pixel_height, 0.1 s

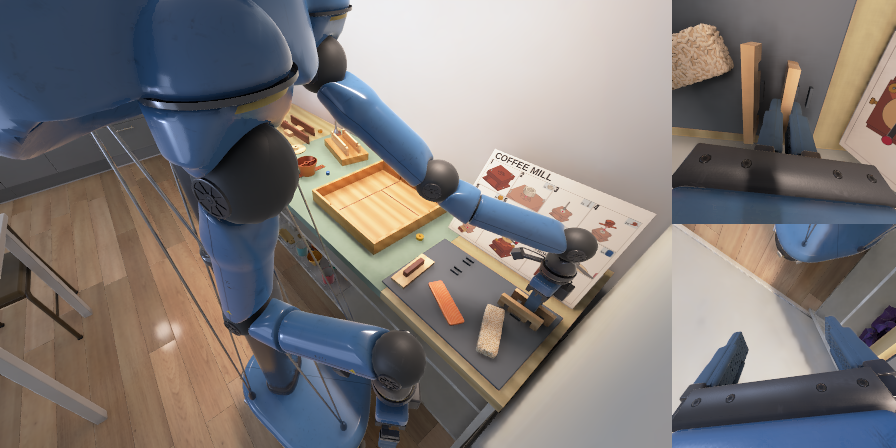R 70 653 190, 0 100 0, 15 0 99, 94. L 493 709 451, 0 100 0, 84 0 55, 10. Base. Camera 753, -3 67 75, 100 4 0

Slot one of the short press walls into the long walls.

L533302048500500500490 B500500500
